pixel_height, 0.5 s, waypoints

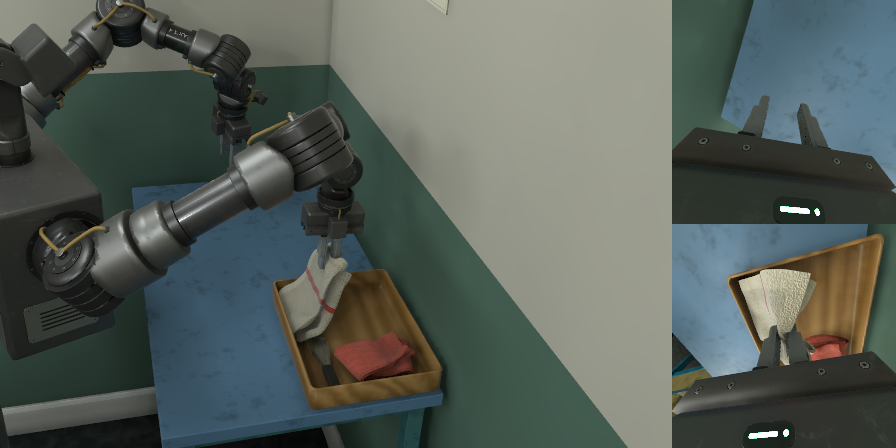R 31 831 1254, -5 100 -2, 96 6 27, 12. L -207 822 1675, -9 98 19, 52 21 -83, 40. Base. Camera 969, 3 51 86, 100 -6 0

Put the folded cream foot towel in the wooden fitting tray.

R355282079501500496495 L228154147500500500500 B500500501
